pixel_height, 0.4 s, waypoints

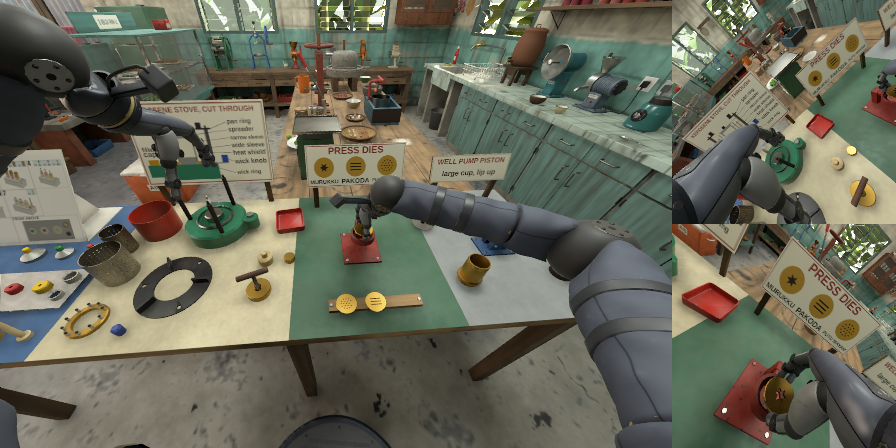R 81 454 477, 0 100 1, -8 -1 100, 50, tips 15 13 124, 24 77 125, 6 78 125, -10 43 56, -22 42 51. L -271 222 375, 0 100 0, -7 0 -100, 96, tips 15 12 123, 24 -105 124, 6 -106 125, -10 -40 66, -21 -39 60. Base. Camera 568, 0 68 73, 100 0 0

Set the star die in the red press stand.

R362227107500500499485t501510499i499495499m500495499r500500500l500500500 L192175346t500500500i500500500m500500500r500500499l500500500 B500500500
